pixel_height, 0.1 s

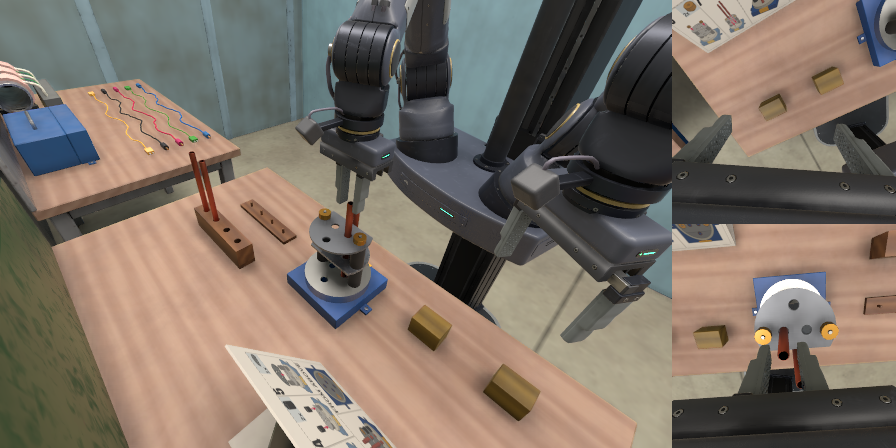R 41 310 437, 0 100 0, -69 0 72, 28. L 244 271 232, -1 100 0, -19 0 98, 110. Base. Camera 552, 3 64 77, 100 -5 0

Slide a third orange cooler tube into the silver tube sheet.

R334183264500500500500 L536283282 B500500500
